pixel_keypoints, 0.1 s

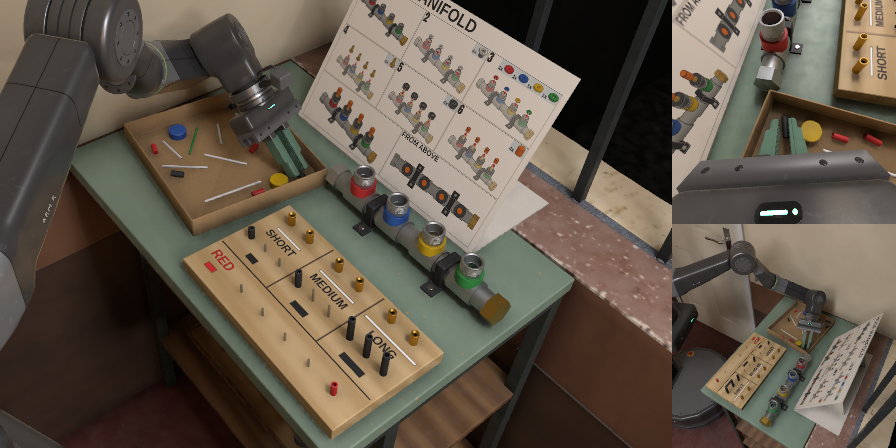R -67 -94 1250, 48 82 32, -57 56 -60, 13. Base. Camera 855, 7 -69 -72

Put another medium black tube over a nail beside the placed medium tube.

R422318500462409497455418503 B500500500
